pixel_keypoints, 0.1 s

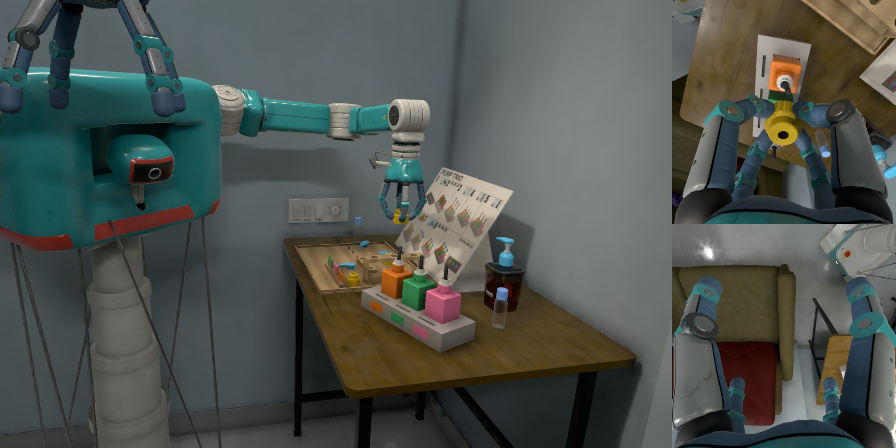R -192 -104 395, -3 97 26, 54 -20 82, 126, tips 0 -73 123, 72 0 123, 0 72 123, -72 0 123. L 144 -20 1046, -4 97 26, 1 -26 97, 27, tips 0 19 122, 20 0 122, 0 -21 122, -20 0 122. Base. Camera 1222, 3 -97 -26

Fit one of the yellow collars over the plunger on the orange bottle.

R257107501 L568411503562489496565495510t500479488i471500482m500530481r530500482 B500500500
